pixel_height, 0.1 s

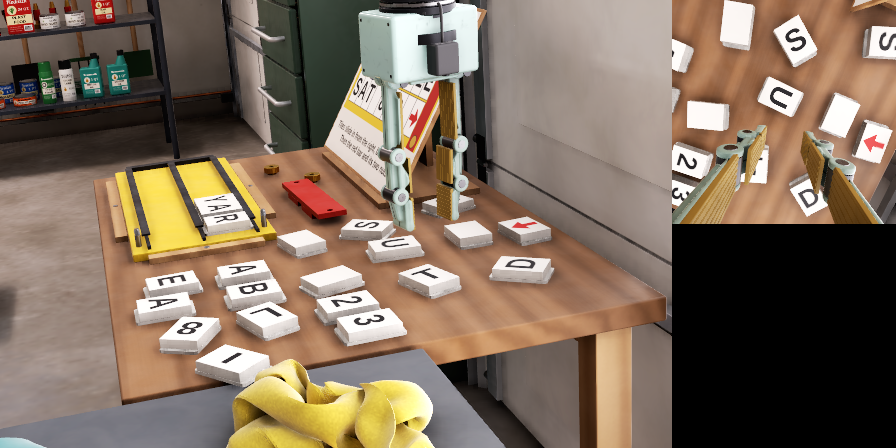R 79 377 1232, -2 100 1, 88 1 48, 52. Camera 456, -3 30 95, 100 9 0

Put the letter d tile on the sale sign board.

R467209077499464498500
